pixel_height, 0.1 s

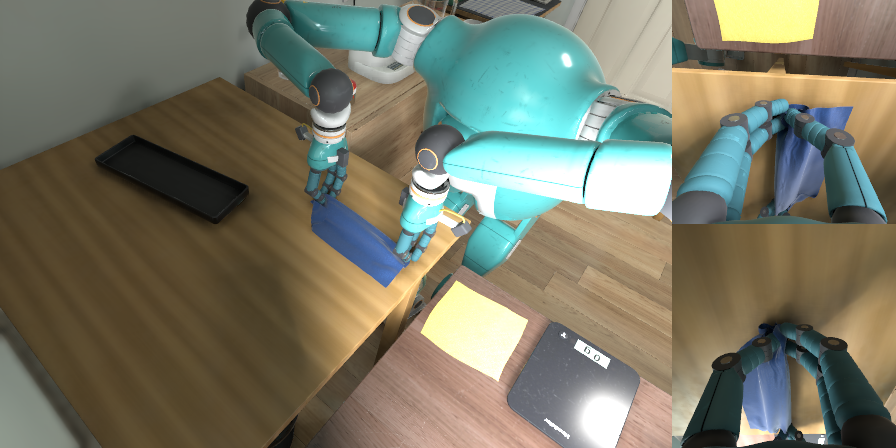R 12 604 642, -1 100 -1, 67 1 75, 0, tips 0 -10 146, 12 4 147, -12 4 147. L 171 604 497, -1 100 -1, -66 -1 -75, 0, tips 0 9 145, 12 -3 147, -12 -4 147. Base. Camera 622, 4 73 68, 100 -6 0

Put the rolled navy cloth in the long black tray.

R324194018500500500500t500512495i500490496m500489495 L408252018500500500501t500489495i500508496m500511495 B500500500
